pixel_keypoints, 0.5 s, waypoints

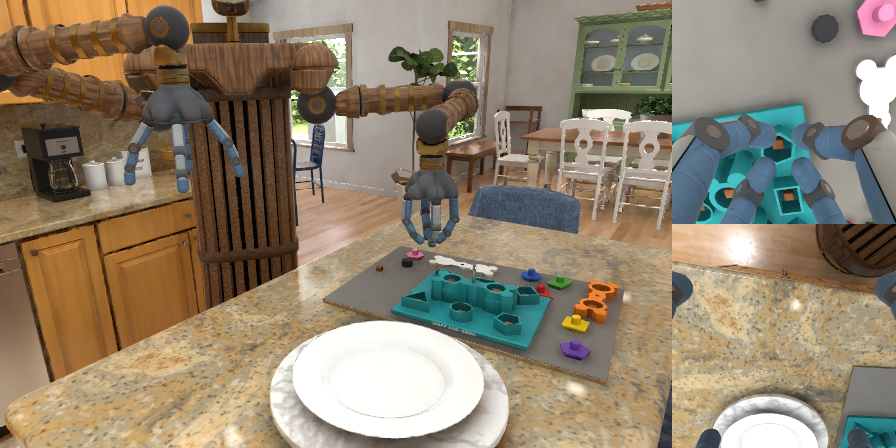R -317 -107 982, 2 95 31, 97 -10 23, 195, tips 0 -110 179, 109 0 179, 0 109 179, -109 0 179. L 242 34 1201, 4 95 30, -3 -30 95, 28, tips 0 24 179, 23 0 179, 0 -24 179, -23 0 179. Base. Camera 543, -3 -95 -31

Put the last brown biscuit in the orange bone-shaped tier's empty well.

R343337500 L542468574538525573545535571t500500500i500500500m500500500r500500500 B500500500
